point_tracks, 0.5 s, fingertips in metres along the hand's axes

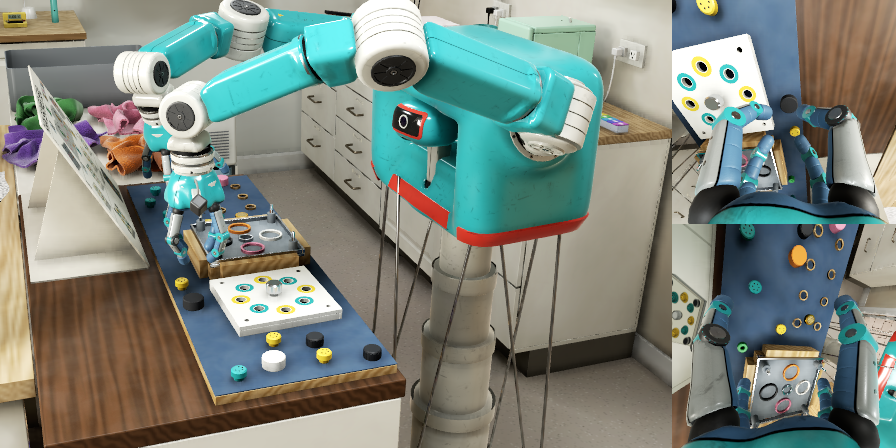R -266 -95 1553, 20 68 70, 97 -4 -23, 126, tips 0 -73 123, 72 0 123, 0 72 123, -72 0 123. L -204 38 1295, -2 92 40, -53 33 -78, 40, tips 0 27 123, 26 0 123, 0 -26 123, -26 0 123. Base. Camera 656, 3 -92 -39
0: (161.2, 117.1, 1.469)
1: (146.2, 171.8, 1.570)
2: (223.2, 166.9, 1.536)
3 thumb: (0.000, -0.073, 0.123)
4 index: (0.072, 0.000, 0.123)
5 middle: (0.000, 0.072, 0.123)
6 ring: (-0.072, 0.000, 0.123)
10: (192.3, 172.3, 1.247)
11: (182.6, 256.3, 1.271)
12: (209.4, 241.9, 1.318)
13 thumb: (0.000, 0.027, 0.123)
14 index: (0.026, 0.000, 0.123)
15 middle: (0.000, -0.026, 0.123)
16 ring: (-0.026, 0.000, 0.123)
base: (0.000, 0.000, 0.000)

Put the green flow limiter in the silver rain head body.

0: (161.3, 117.1, 1.469)
1: (146.2, 171.8, 1.570)
2: (223.3, 166.9, 1.536)
10: (184.7, 188.7, 1.267)
11: (177.7, 272.0, 1.289)
12: (199.0, 255.3, 1.341)
13 thumb: (0.000, 0.028, 0.123)
14 index: (0.028, 0.000, 0.123)
15 middle: (0.000, -0.028, 0.123)
16 ring: (-0.028, 0.000, 0.123)
